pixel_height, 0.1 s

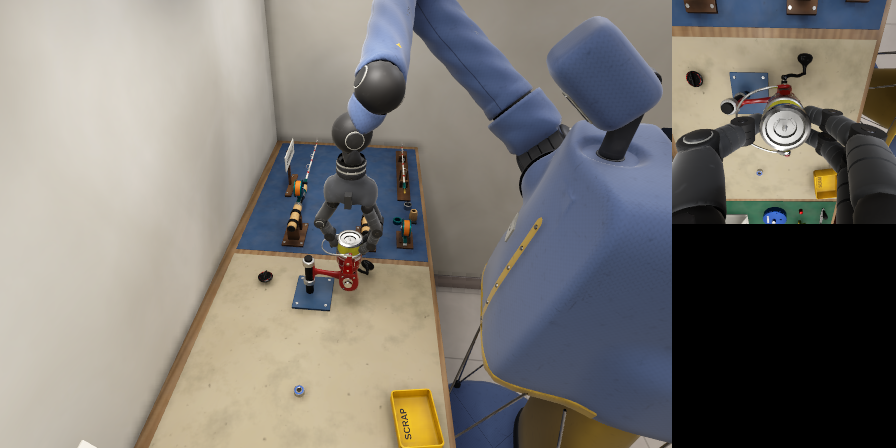R 32 597 706, 0 100 0, 99 -1 -15, 44, tips 0 -35 176, 15 32 178, -15 32 178. Camera 781, 0 61 79, 100 0 0

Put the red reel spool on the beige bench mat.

R349239186500500500485t500521494i500484496m500484496
